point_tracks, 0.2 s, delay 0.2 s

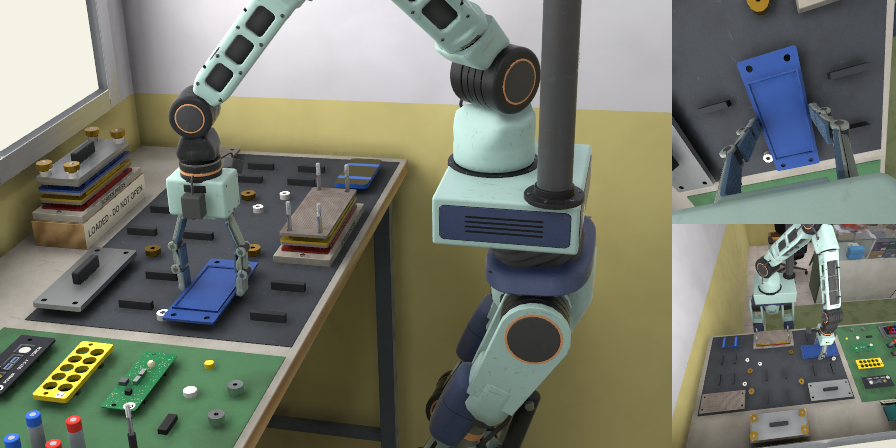R -195 89 1636, 4 91 42, 96 7 -26, 84. Base. Camera 776, -5 -91 -41
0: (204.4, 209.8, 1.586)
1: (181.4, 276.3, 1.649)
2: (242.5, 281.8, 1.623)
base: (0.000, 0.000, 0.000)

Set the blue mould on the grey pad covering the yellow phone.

0: (203.1, 198.4, 1.579)
1: (183.1, 266.0, 1.640)
2: (238.6, 270.7, 1.616)
